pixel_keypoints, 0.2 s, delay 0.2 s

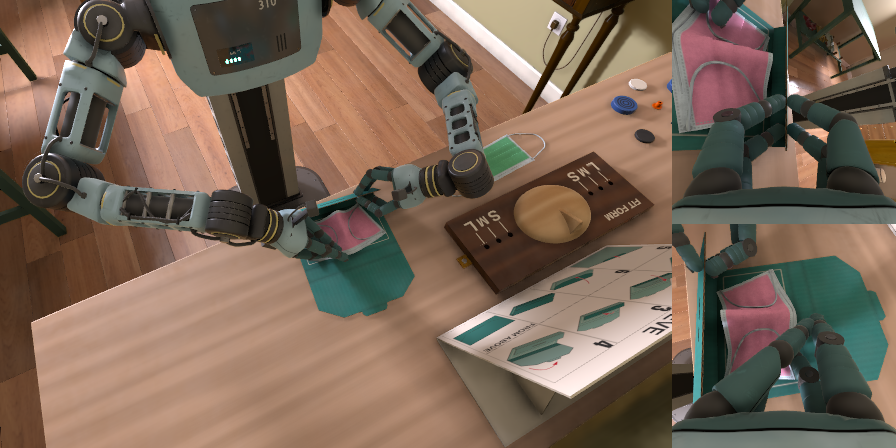R -15 39 776, 70 24 67, 20 84 -51, 0, tips 19 24 126, 19 36 141, -19 9 139, -19 -10 140. L 59 -61 828, -82 13 55, -27 -95 -18, 0, tips 18 11 128, 19 -6 127, -19 -6 127, -19 11 129. Base. Camera 716, 0 -52 -85

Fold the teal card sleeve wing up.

R444511511490526511492539511t500510493i500478499m500503500r500499500 L594400478540427486546454473t500509502i500486503m500488503r500510501 B500500500
